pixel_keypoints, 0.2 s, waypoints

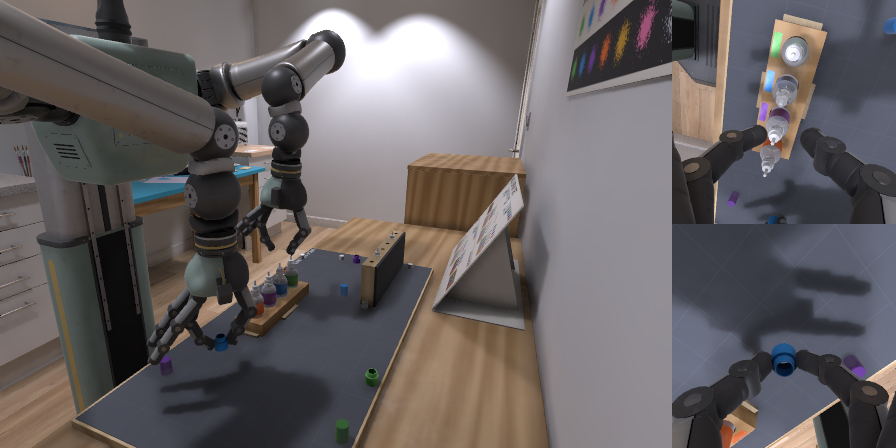R -182 179 604, -4 96 28, -89 9 -45, 15, tips 0 -17 145, 23 95 135, 0 16 146, -23 95 135. L -115 44 799, -11 94 32, 96 18 -20, 26, tips 0 22 145, 23 -93 137, 0 -21 147, -23 -99 132. Base. Camera 440, 2 -96 -29

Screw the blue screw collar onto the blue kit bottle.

R388524521398627515384630526t500511496i500493504m500484494r500493504 L465448563474528564450525554t500502500i500491492m500499500r500496497 B500500500
